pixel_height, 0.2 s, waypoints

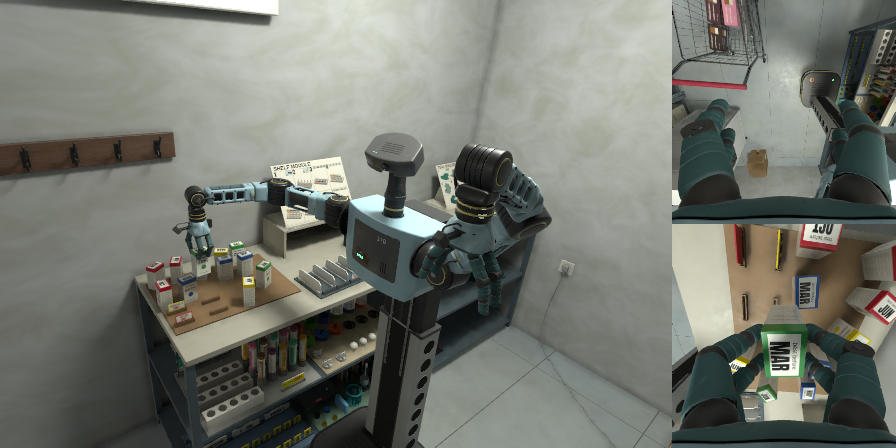R -461 749 1358, 0 100 -1, -70 0 71, 35, tips 19 -25 130, 19 26 131, -19 26 131, -19 -25 130. L 244 387 632, 0 100 0, -61 0 79, 112, tips 19 66 131, 19 -66 131, -19 -66 131, -19 66 131. Base. Camera 969, 3 40 91, 100 -6 0

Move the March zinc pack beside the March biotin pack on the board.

R206268126501500500485t500513496i500477492m500477492r500521493 L457285581500500500500 B500500500
